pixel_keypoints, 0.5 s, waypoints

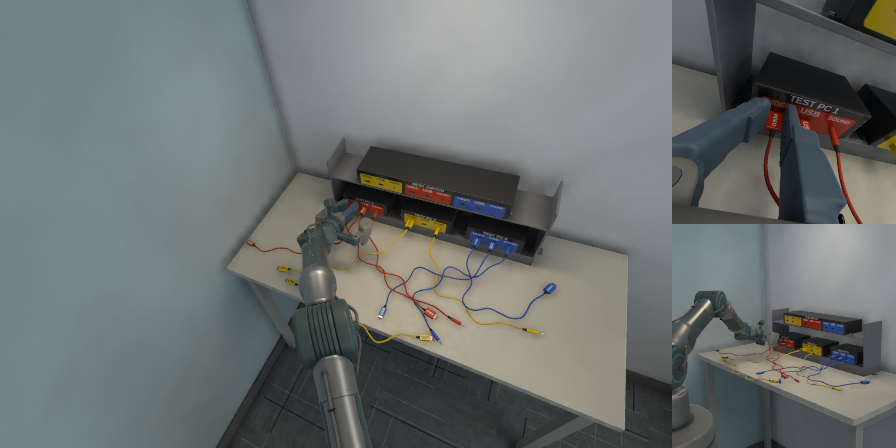R 57 -58 1174, 48 -46 75, 88 28 -39, 19. Base. Camera 945, -13 -63 -77

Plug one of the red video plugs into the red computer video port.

R498498501513472497519474503 B501500499
